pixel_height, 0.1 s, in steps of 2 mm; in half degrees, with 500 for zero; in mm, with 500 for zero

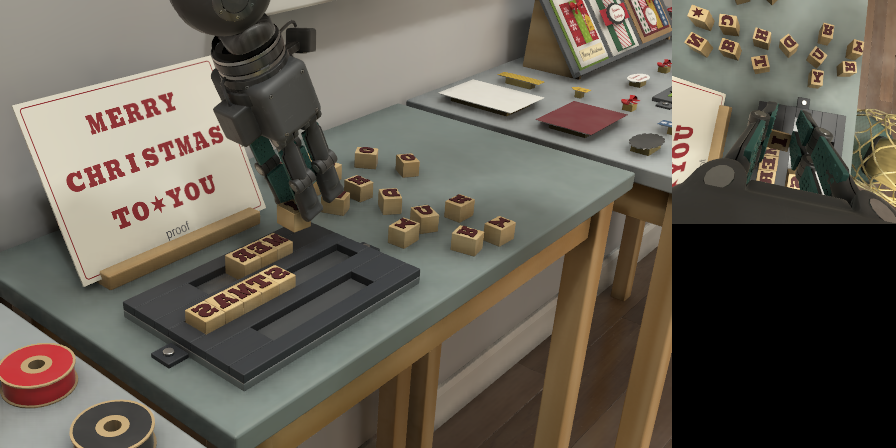R -22 354 784, 30 91 28, 67 0 -74, 27. Camera 1195, 1 45 89, 100 -2 0

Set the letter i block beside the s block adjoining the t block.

R305203419499492499473
